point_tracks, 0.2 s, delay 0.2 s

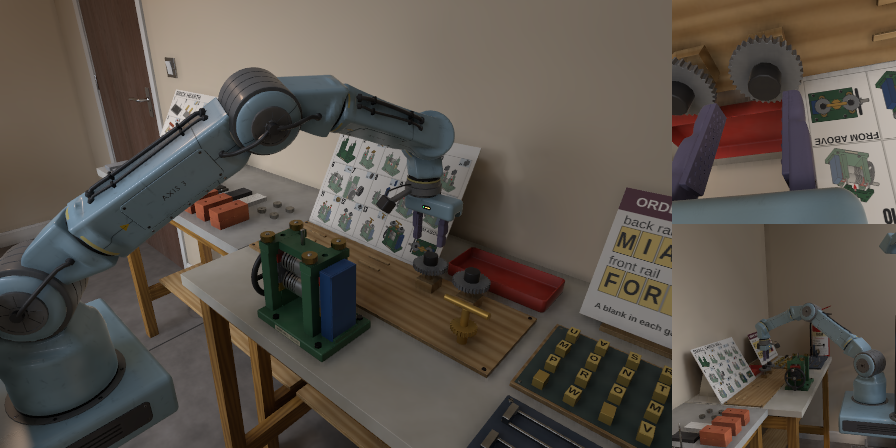R 169 18 867, 2 91 42, -71 -28 64, 44. Base. Camera 1369, -1 -91 -42
0: (422.9, 175.2, 0.816)
1: (432.5, 236.8, 0.846)
2: (406.1, 227.4, 0.887)
base: (0.000, 0.000, 0.000)

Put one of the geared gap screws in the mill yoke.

0: (427.8, 191.8, 0.839)
1: (437.1, 251.2, 0.869)
2: (411.1, 241.4, 0.910)
